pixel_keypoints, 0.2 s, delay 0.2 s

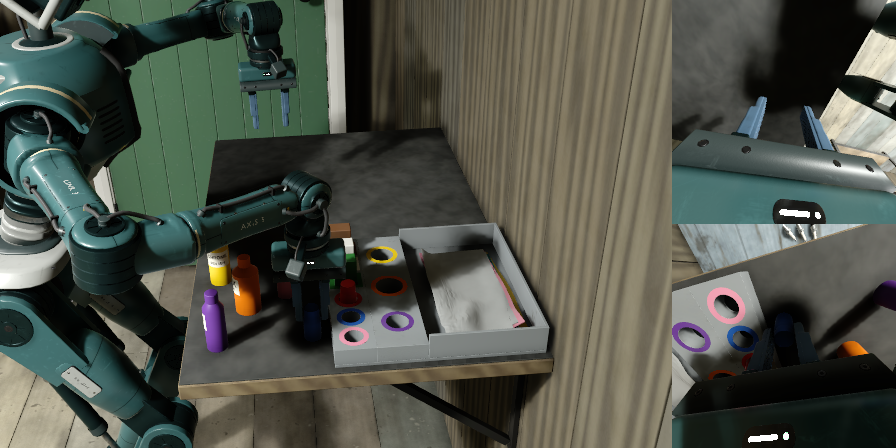R -39 139 1235, 3 87 49, -100 6 -4, 29. L -133 -210 1581, 3 87 50, -99 10 -11, 49. Base. Camera 1608, -3 -87 -50

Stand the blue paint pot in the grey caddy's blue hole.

R471532500488627500462630500 L430260500
